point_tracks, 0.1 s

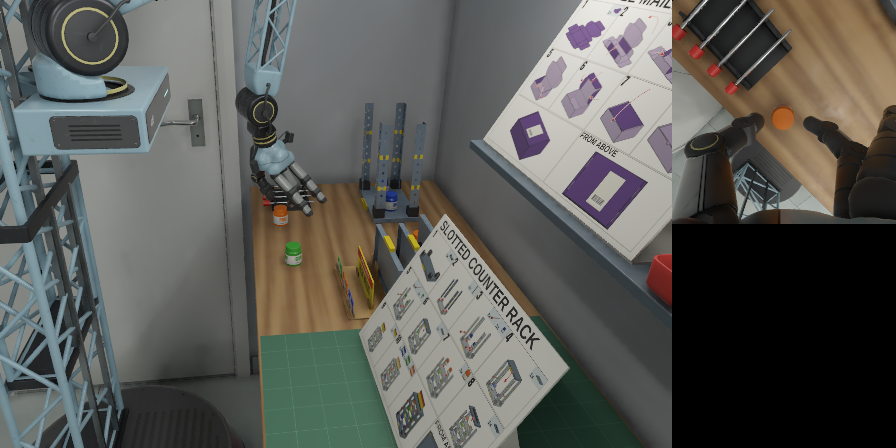R -153 -74 1514, 14 76 64, 81 28 -52, 52, tips 0 -39 176, 30 125 157, 0 37 178, -30 125 156. Base. Camera 1509, 3 -89 -45
0: (269.5, 159.4, 1.438)
1: (269.0, 192.6, 1.533)
2: (289.1, 199.5, 1.496)
3: (0.000, -0.039, 0.176)
4: (0.030, 0.125, 0.157)
5: (0.000, 0.037, 0.178)
6: (-0.030, 0.125, 0.156)
base: (0.000, 0.000, 0.000)

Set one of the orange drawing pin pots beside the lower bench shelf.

0: (269.3, 167.5, 1.449)
1: (269.8, 200.3, 1.543)
2: (287.7, 206.6, 1.509)
3: (0.000, -0.037, 0.175)
4: (0.030, 0.123, 0.158)
5: (0.000, 0.034, 0.177)
6: (-0.030, 0.123, 0.158)
